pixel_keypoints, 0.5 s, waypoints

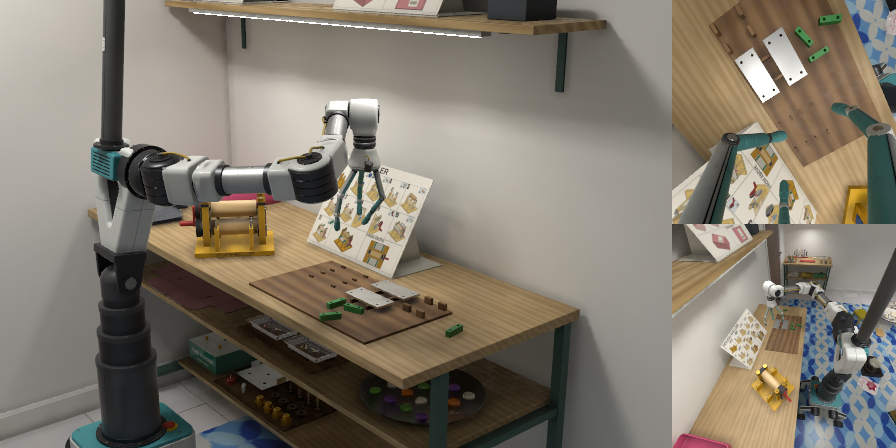R 75 -8 2322, 0 95 30, -92 -12 38, 105, tips 0 -2 197, 76 43 200, -76 44 200. Base. Camera 1663, -1 -96 -29

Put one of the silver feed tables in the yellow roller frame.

R525463477532539466518517491t500499500i500500500m501500500 B500500500
